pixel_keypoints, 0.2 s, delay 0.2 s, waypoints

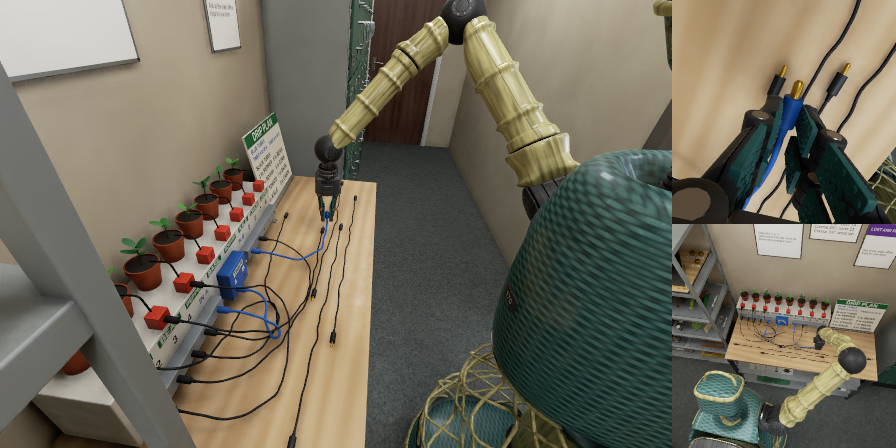R -31 -36 1065, -3 83 55, 100 1 4, 15. Base. Camera 652, 3 -83 -55

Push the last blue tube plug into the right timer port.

R474455408471506410477503419 B500500500
